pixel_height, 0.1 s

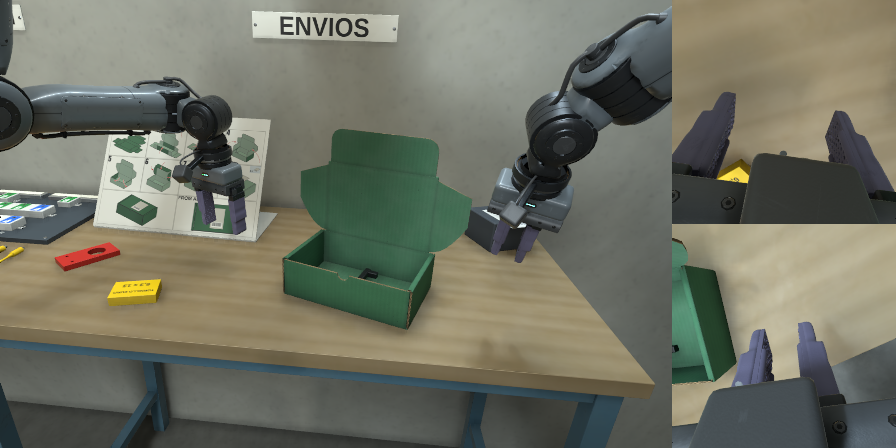R 274 275 589, 3 93 37, 89 14 -42, 24. L -215 331 794, 5 100 7, 83 -1 -55, 76. Base. Camera 435, 1 38 92, 100 -3 0

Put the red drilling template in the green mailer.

R509247160500500500500 L195221101500503501500 B500500500
